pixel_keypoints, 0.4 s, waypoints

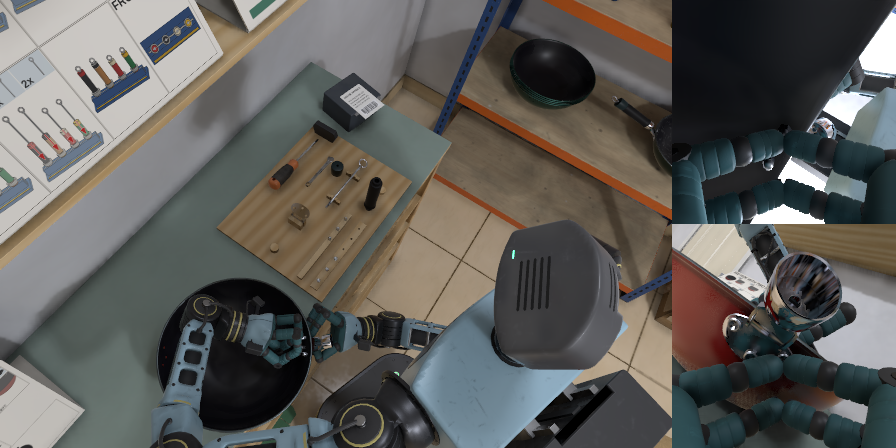R -73 233 1030, -90 -5 -43, 13 -98 -16, 0, tips 19 -8 108, 19 7 108, -19 6 110, -19 -7 113. L -63 251 997, 91 32 28, 42 -73 -54, 0, tips 19 6 109, 19 -7 109, -19 -5 107, -19 5 107. Base. Camera 1090, 9 -46 -88

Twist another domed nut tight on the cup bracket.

R514657500464668500465655500t500502499i500495497m500498499r500502499 L415661492468684513464679520t500491493i500515487m500511490r500488490 B500500500
